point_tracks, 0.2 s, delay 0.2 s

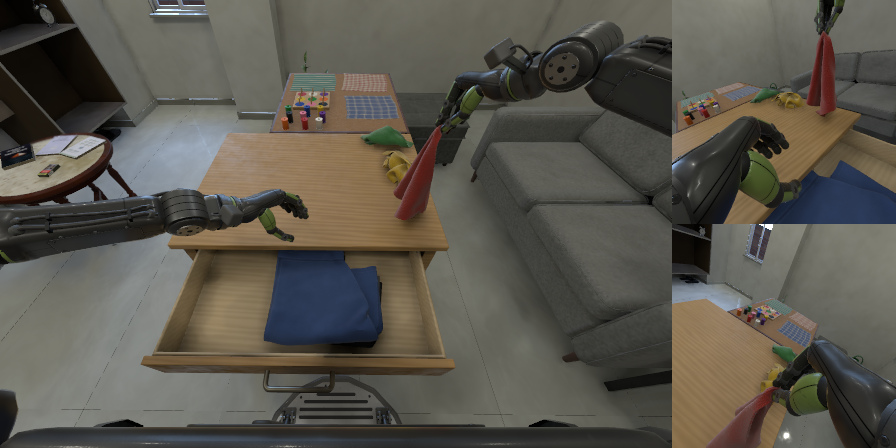R 232 -217 529, -29 48 83, -16 -88 45, 0, tips 15 36 125, 22 51 126, 5 51 127, -13 47 122, -27 49 109. L -92 3 564, 54 55 63, -42 83 -37, 46, tips 15 -16 124, 21 -77 125, 4 -78 126, -12 -77 122, -28 -80 109. Base. Head 0 50. Camera 1334, 0 -64 -77
0: (487.9, 65.6, 0.430)
1: (444.7, 125.2, 0.525)
2: (441.3, 118.7, 0.534)
3: (0.015, 0.036, 0.125)
4: (0.022, 0.051, 0.126)
5: (0.005, 0.051, 0.127)
6: (-0.013, 0.047, 0.122)
7: (-0.027, 0.049, 0.109)
10: (255.9, 191.1, 0.488)
11: (287.9, 236.7, 0.552)
12: (301.8, 212.6, 0.576)
13: (0.015, -0.016, 0.124)
14: (0.021, -0.077, 0.125)
15: (0.004, -0.078, 0.126)
16: (-0.012, -0.077, 0.122)
17: (-0.028, -0.080, 0.109)
base: (0.000, 0.000, 0.000)
head: (0.000, 0.873)

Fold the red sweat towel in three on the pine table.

0: (488.0, 65.5, 0.430)
1: (444.7, 125.2, 0.525)
2: (441.4, 118.7, 0.534)
3: (0.020, 0.075, 0.105)
4: (0.018, 0.028, 0.115)
5: (0.005, 0.038, 0.120)
10: (255.9, 191.1, 0.488)
11: (287.8, 236.8, 0.552)
12: (301.8, 212.6, 0.576)
15: (0.003, -0.077, 0.125)
16: (-0.012, -0.078, 0.122)
17: (-0.028, -0.079, 0.109)
